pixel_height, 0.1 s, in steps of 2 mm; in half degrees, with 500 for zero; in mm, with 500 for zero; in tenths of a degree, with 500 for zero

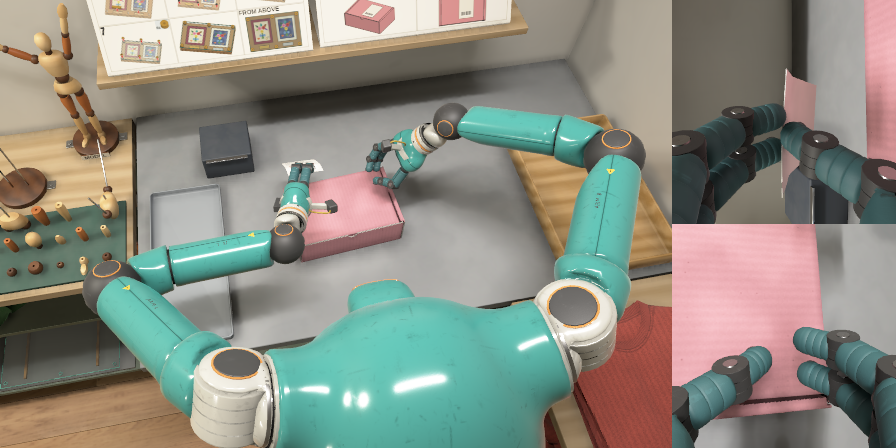R 96 1032 760, -57 82 7, -25 -25 93, 13, tips 0 -16 145, 12 14 146, -12 15 146. L -61 983 721, 11 35 93, 1 93 -36, 0, tips 0 6 144, 12 -7 146, -12 -6 146. Base. Camera 1944, 0 85 52, 100 -1 0

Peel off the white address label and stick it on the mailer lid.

R375173455500500500489t500507497i500494498m500494498 L326176481495499499500t500493496i500506497m500506497
